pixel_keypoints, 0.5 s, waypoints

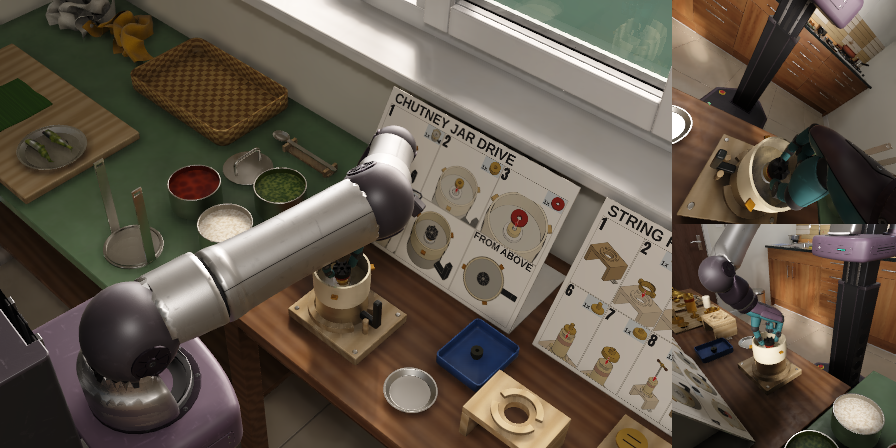R 10 75 1599, 0 71 71, -83 40 -39, 18, tips 16 24 124, 15 69 125, 7 45 63, -10 43 56, -22 42 51. Base. Camera 1313, 0 -71 -71

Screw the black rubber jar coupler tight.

R505491500507549505502575495t500496500i500504500m500498507r500498506l501498506 B500500500
